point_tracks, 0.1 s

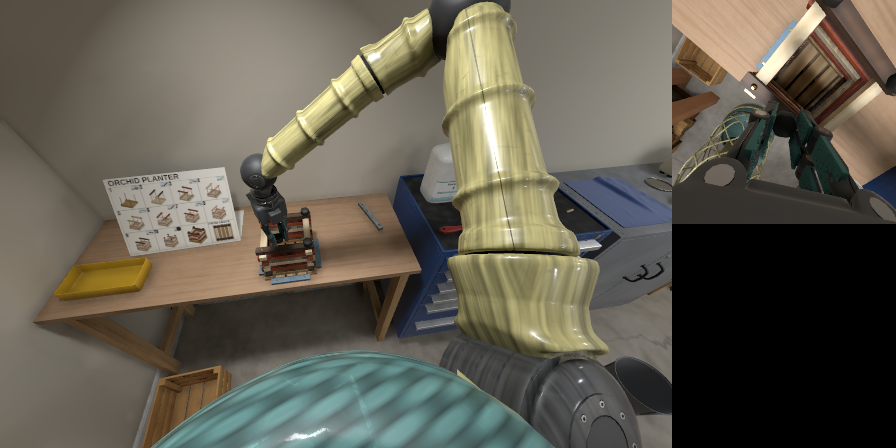R -182 35 752, 2 70 72, 82 -42 39, 27. Base. Head -27 46. Camera 781, 0 -69 -72
0: (268.2, 205.4, 0.666)
1: (269.5, 237.6, 0.743)
2: (283.2, 231.0, 0.761)
base: (0.000, 0.000, 0.000)
head: (-0.472, 0.803)

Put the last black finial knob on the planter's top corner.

0: (249.7, 207.0, 0.666)
1: (257.2, 237.7, 0.747)
2: (262.2, 233.6, 0.759)
base: (0.000, 0.000, 0.001)
